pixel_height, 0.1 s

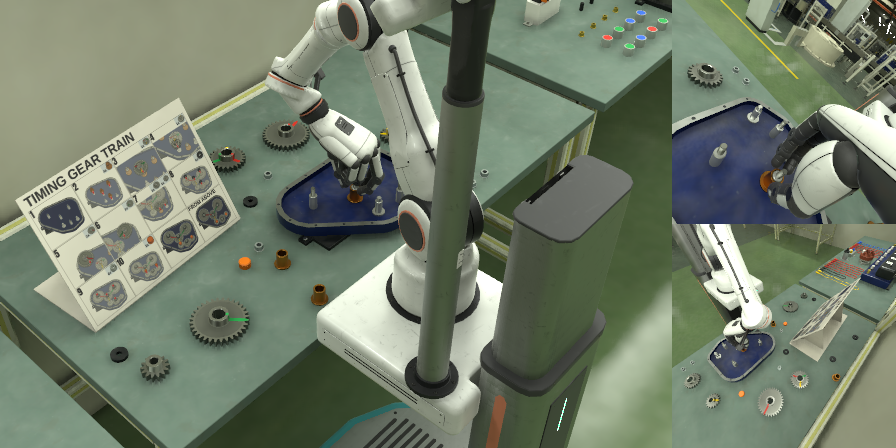R 42 1252 1525, 3 100 1, 92 -2 -38, 21, tips 20 43 177, 33 85 179, 9 86 178, -15 61 79, -31 60 72. Base. Camera 1322, 0 67 74, 100 0 0

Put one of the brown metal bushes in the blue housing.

R352178099500500500519t501491500i500513500m500512500r500498505l500499505 B500500500
